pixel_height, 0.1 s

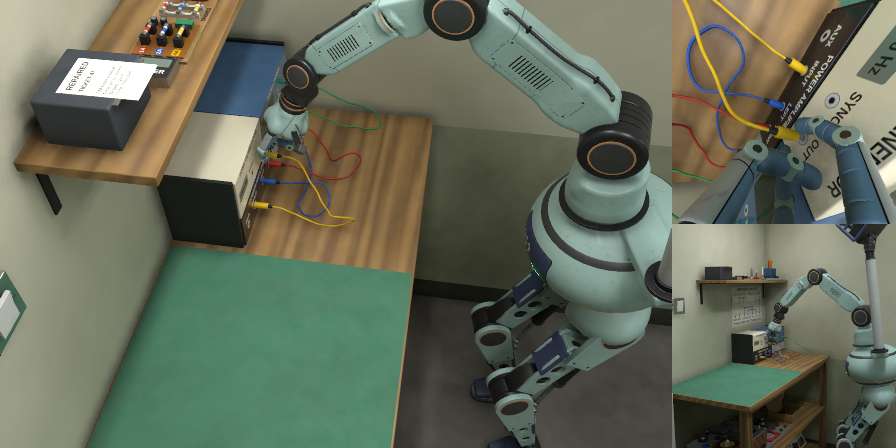R -163 1083 1156, -35 94 6, -92 -35 16, 34, tips 0 28 103, 20 11 146, -21 12 146. Base. Camera 1211, -2 75 66, 100 2 0

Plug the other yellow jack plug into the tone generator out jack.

R279154124500500500499t500500500i500499499m500499499
